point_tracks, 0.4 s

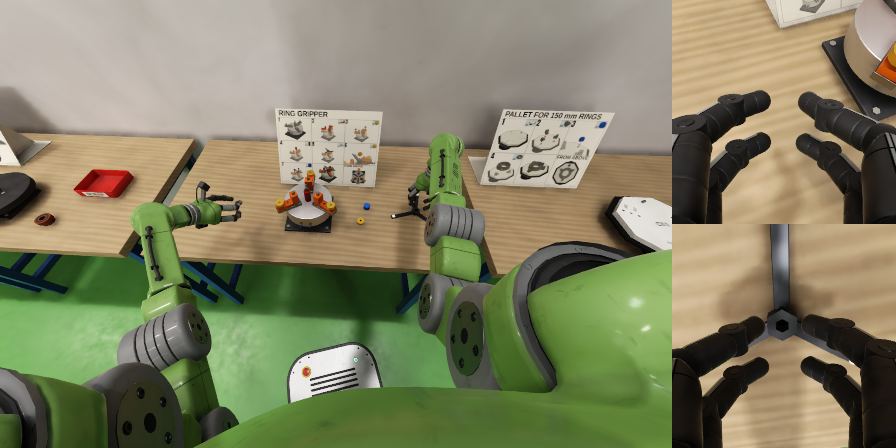R 327 -82 872, 0 56 83, 96 22 -15, 26, tips 18 -21 146, 18 21 146, -18 21 146, -18 -21 147. L -349 -61 763, 33 -22 92, 90 35 -24, 19, tips 18 18 147, 18 -18 147, -18 -18 147, -18 18 146. Base. Camera 741, 0 -56 -83
0: (429.7, 179.7, 0.773)
1: (413.1, 200.7, 0.876)
2: (425.1, 203.1, 0.869)
3: (0.018, -0.021, 0.146)
4: (0.018, 0.021, 0.146)
5: (-0.018, 0.021, 0.146)
6: (-0.018, -0.021, 0.147)
10: (201.7, 211.1, 0.653)
11: (237.1, 207.1, 0.758)
12: (227.9, 203.2, 0.768)
13: (0.018, 0.018, 0.147)
14: (0.018, -0.018, 0.147)
15: (-0.018, -0.018, 0.147)
16: (-0.018, 0.018, 0.146)
base: (0.000, 0.000, 0.000)

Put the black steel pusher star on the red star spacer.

0: (425.7, 186.7, 0.802)
1: (410.9, 206.2, 0.905)
2: (420.8, 208.2, 0.899)
3: (0.018, -0.017, 0.146)
4: (0.018, 0.017, 0.146)
5: (-0.018, 0.017, 0.146)
6: (-0.018, -0.016, 0.147)
10: (201.9, 211.0, 0.653)
11: (237.3, 207.0, 0.759)
12: (228.0, 203.1, 0.768)
15: (-0.018, -0.018, 0.146)
